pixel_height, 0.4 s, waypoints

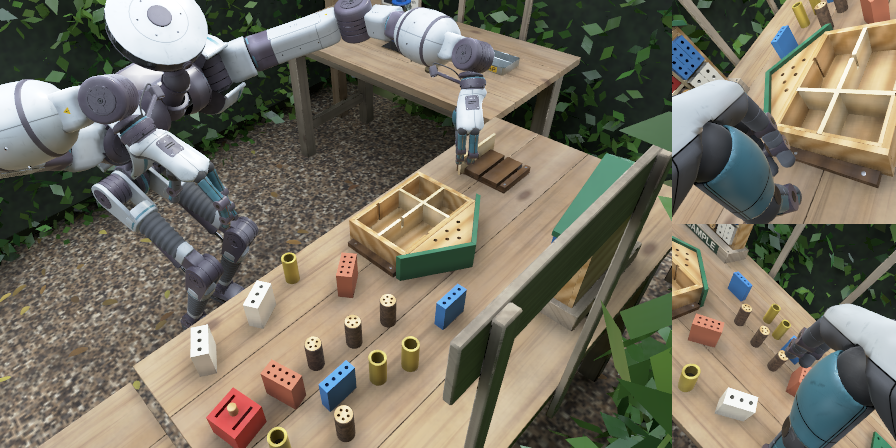R -313 633 760, 0 100 0, 87 0 -49, 119, tips 21 -14 152, 30 130 154, 6 130 155. L 279 813 1132, -3 100 -2, 1 2 100, 20, tips 22 -38 153, 30 -78 155, 6 -79 154. Camera 940, -5 68 73, 100 7 0

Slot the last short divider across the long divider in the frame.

R200205307500500500500 L474137125502447498499t500500500i500500500m500500500
